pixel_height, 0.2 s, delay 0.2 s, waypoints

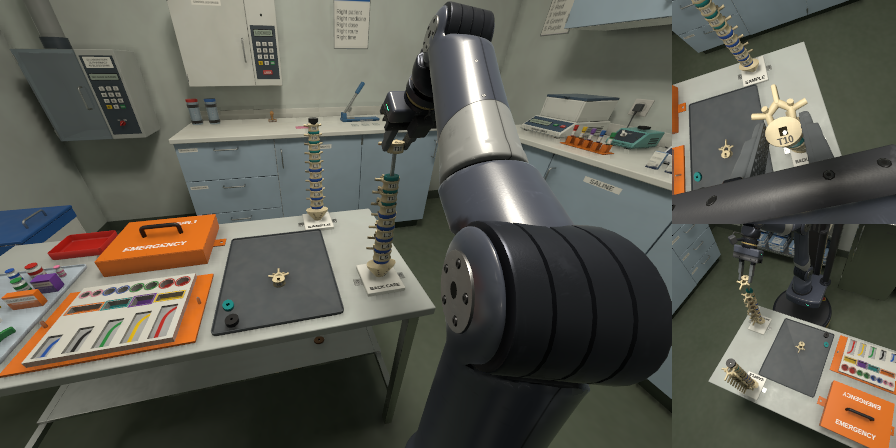R 128 146 556, -14 77 62, 98 1 21, 35. Base. Head -12 32. Camera 540, 0 53 85, 100 0 0

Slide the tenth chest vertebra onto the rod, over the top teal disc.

R394152374500500500490 B500500500
